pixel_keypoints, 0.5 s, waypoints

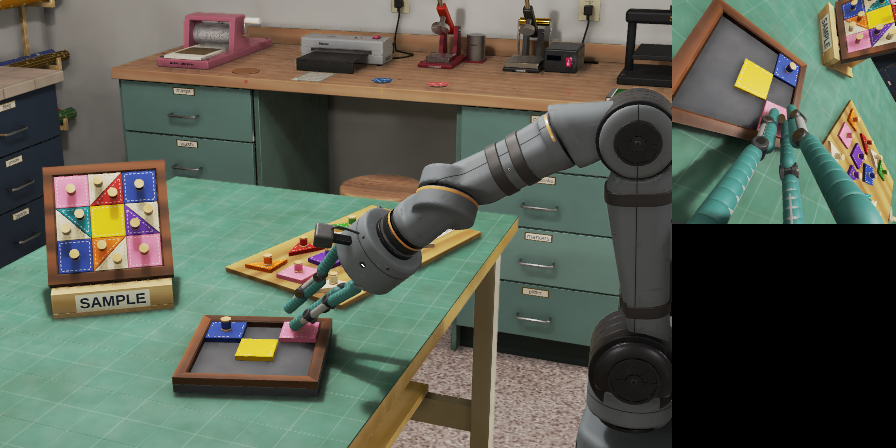R -51 126 1399, -64 54 55, -62 -78 5, 15. Camera 641, -2 -94 -34

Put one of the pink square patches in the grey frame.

R518571501468644501459628501
